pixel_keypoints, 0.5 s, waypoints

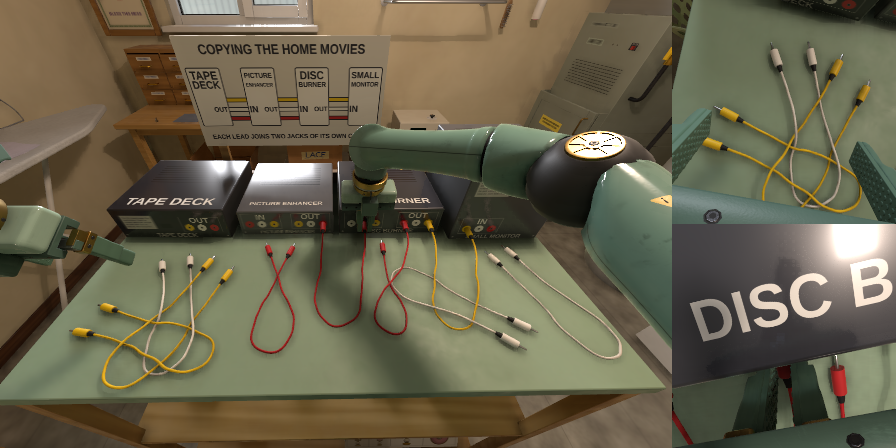R 68 4 614, 1 68 74, 100 -2 1, 12. L -366 48 371, 1 39 92, 100 0 -1, 110. Base. Head 0 41. Camera 452, 0 -75 -66

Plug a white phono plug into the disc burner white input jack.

R532443497518501499537501499 L146499505294547503206546503 B500500500
